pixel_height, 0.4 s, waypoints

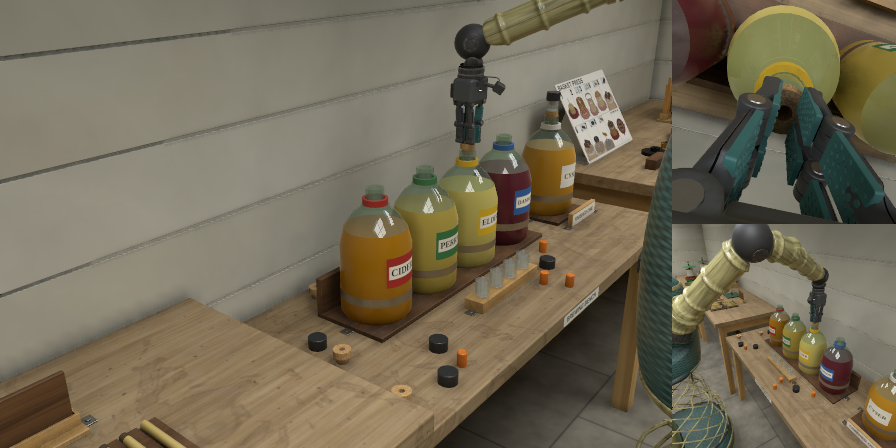R 323 421 1679, -1 100 0, -66 0 -75, 16. Base. Camera 770, -1 36 93, 100 3 0

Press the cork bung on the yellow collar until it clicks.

R467143327500500500500 B500500500
